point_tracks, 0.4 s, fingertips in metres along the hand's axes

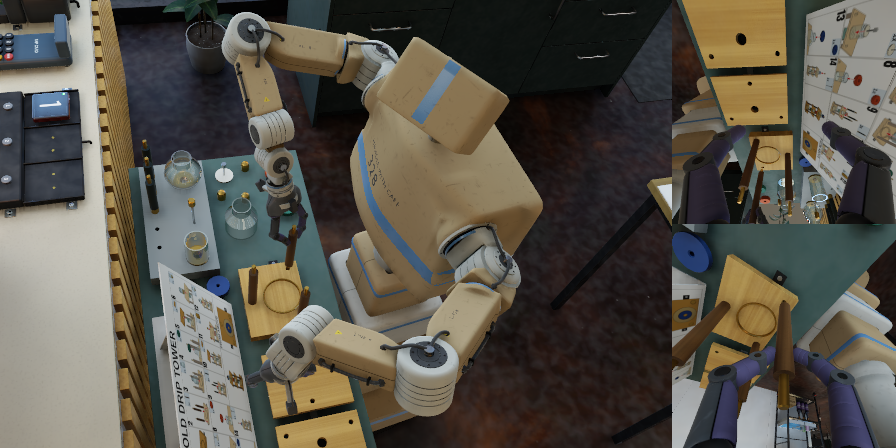R -105 31 1525, 12 73 67, 71 -53 46, 15, tips 0 -16 145, 0 16 146. L -114 312 1294, -17 39 91, -96 14 -24, 90, tips 0 53 146, 0 -53 146. Base. Camera 1436, 13 -54 -83
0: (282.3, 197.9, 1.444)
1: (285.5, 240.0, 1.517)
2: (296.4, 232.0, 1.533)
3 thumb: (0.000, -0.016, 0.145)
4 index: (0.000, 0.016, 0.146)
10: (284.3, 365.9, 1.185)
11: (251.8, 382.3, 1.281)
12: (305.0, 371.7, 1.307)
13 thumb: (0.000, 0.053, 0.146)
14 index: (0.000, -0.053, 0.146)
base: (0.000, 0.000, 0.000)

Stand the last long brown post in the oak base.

0: (281.5, 198.0, 1.444)
1: (287.0, 238.5, 1.520)
2: (293.4, 233.8, 1.529)
3 thumb: (0.000, 0.006, 0.135)
4 index: (0.000, -0.017, 0.128)
10: (284.4, 366.0, 1.185)
11: (251.8, 382.4, 1.281)
12: (305.1, 371.8, 1.307)
